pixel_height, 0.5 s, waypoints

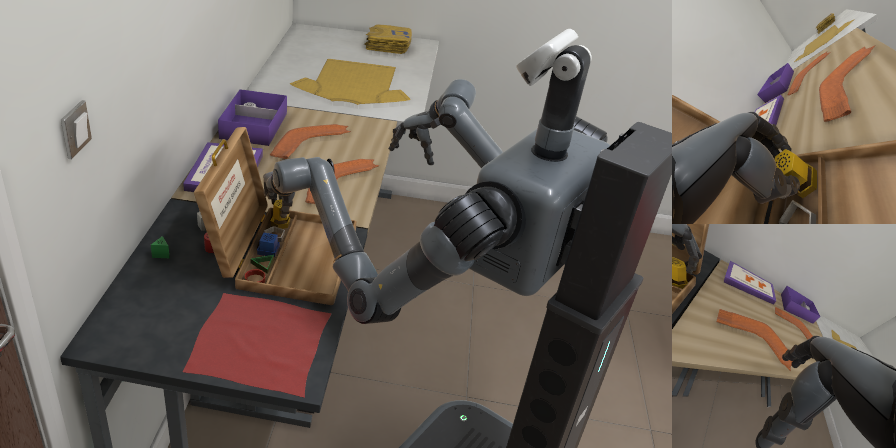R 254 967 1701, 0 100 0, -76 0 65, 96, tips 17 -13 122, 29 106 123, 6 107 125, -13 40 67. L -86 1039 1529, -6 99 16, 32 17 -93, 32, tips 16 -21 124, 26 -69 125, 6 -69 124, -13 -42 57. Base. Camera 1102, 3 58 81, 100 -5 0

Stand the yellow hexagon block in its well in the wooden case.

R411152136t500500500r500500500 L279210048499499500485t503482496i499508498m500507498r500499499
